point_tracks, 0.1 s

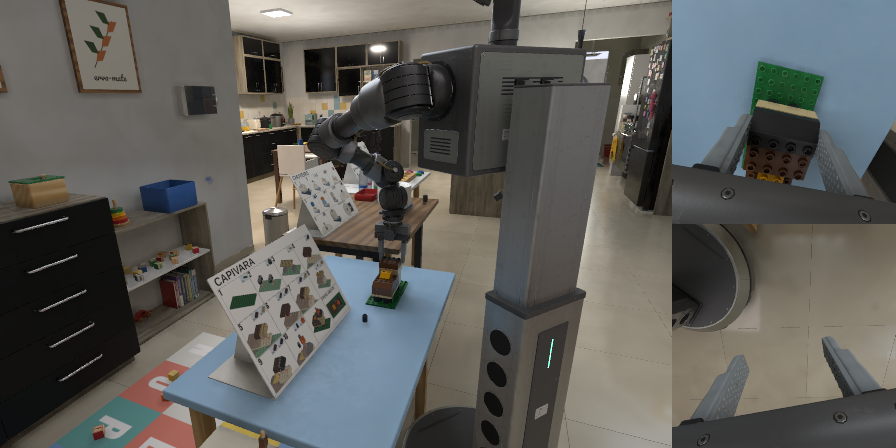R 667 34 1412, 3 95 30, 22 -30 93, 74. L 190 115 1312, 3 95 30, 92 9 -38, 62. Base. Camera 619, -3 -95 -30
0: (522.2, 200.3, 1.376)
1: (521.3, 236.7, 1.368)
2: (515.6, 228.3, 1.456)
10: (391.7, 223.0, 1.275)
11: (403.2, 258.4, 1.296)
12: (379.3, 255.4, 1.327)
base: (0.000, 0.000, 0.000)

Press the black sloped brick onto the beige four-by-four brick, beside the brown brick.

0: (521.9, 200.4, 1.377)
1: (521.1, 236.7, 1.369)
2: (515.4, 228.4, 1.457)
10: (391.6, 226.2, 1.279)
11: (401.7, 261.2, 1.302)
12: (380.7, 258.5, 1.329)
